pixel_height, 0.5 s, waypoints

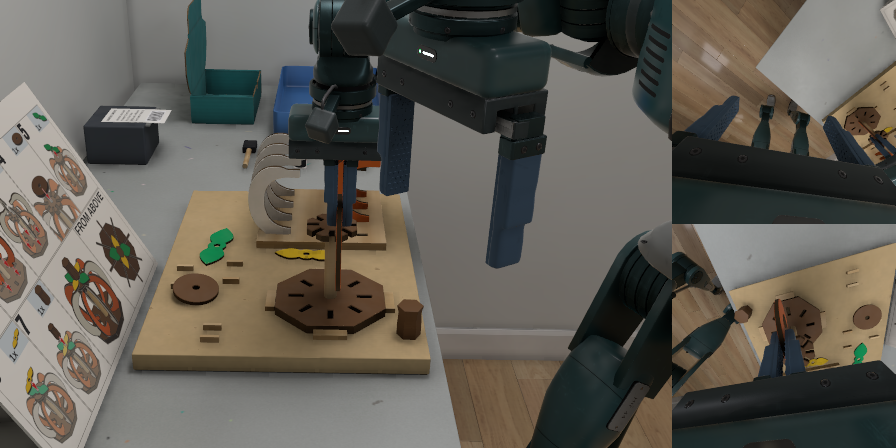R 13 388 815, 0 100 0, -100 0 2, 5. L 78 225 484, 0 100 0, -50 0 87, 110. Base. Camera 563, 1 44 90, 100 -2 0

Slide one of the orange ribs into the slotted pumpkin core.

R330229151499497500495 L444207338 B500500500
